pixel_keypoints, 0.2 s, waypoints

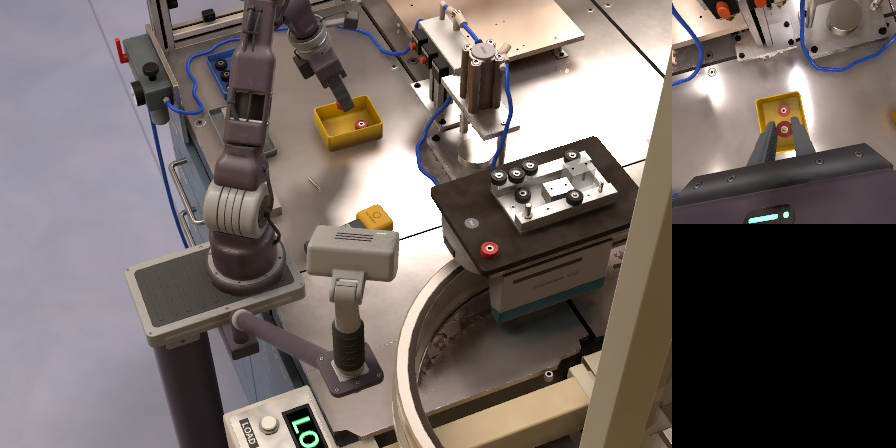R 14 -232 2068, 35 55 76, 35 68 -65, 24. Camera 1457, -4 -68 -74

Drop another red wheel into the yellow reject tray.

R483255507504313503508323511
